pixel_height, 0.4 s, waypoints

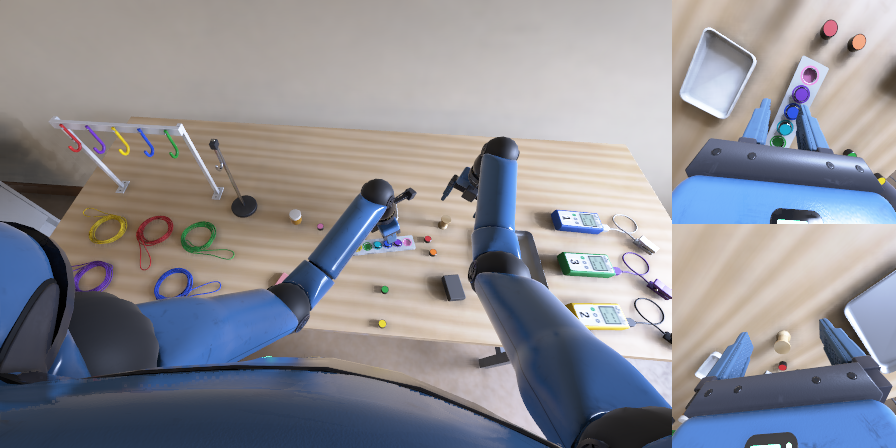R 377 721 509, -3 100 5, 81 5 -58, 94. L 153 754 428, 26 96 10, 35 0 -94, 38. Camera 803, 0 85 52, 100 0 0

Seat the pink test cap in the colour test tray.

R460203082500500500500 L333220051500493501500
